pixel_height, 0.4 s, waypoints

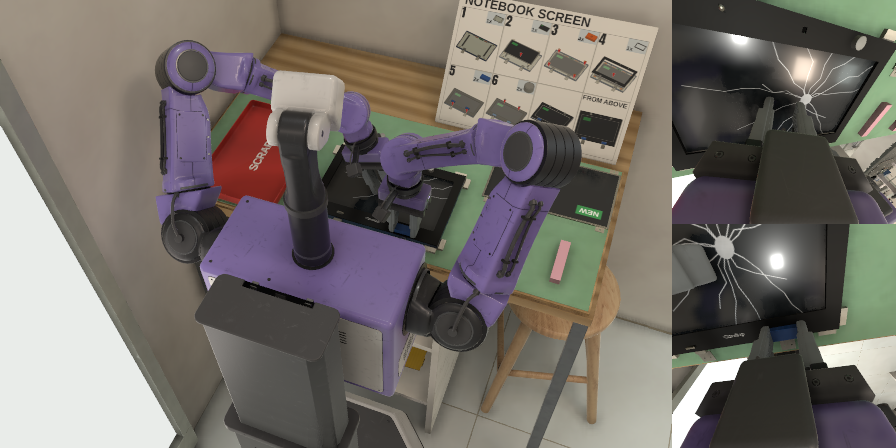R 72 1188 938, 0 100 0, 92 0 -39, 35. L 34 1193 1054, 31 94 -12, 87 -34 -37, 29. Base. Camera 1228, -5 78 62, 100 6 0

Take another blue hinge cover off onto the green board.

R410205054500501501490 L382188027499500501501 B500500500
